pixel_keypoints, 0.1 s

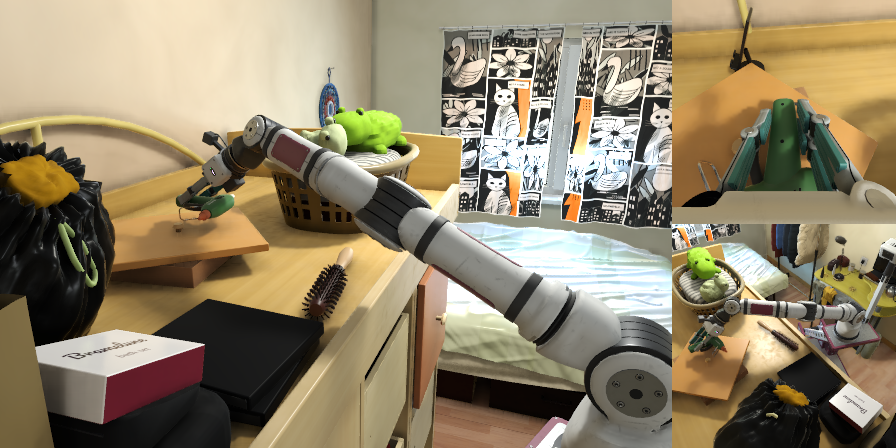R -319 -63 1170, -73 45 52, 45 -25 86, 32. Camera 402, -1 -96 -29

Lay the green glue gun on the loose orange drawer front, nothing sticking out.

R390416502350460506363454499
